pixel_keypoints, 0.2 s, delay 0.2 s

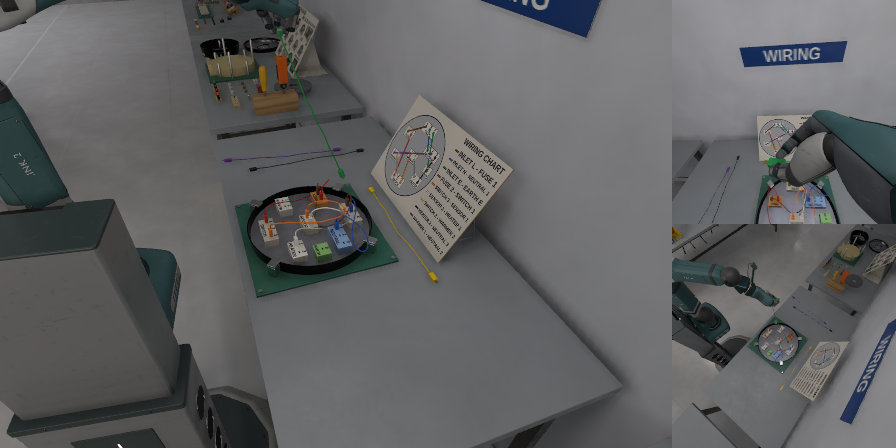R -115 -400 820, -10 13 99, 99 5 9, 2, tips 14 34 125, 16 58 125, 6 45 64. Base. Camera 766, 0 -76 -65

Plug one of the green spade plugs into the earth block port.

R440148500439207500447209500t501507498i501494498m500500500 B499500500
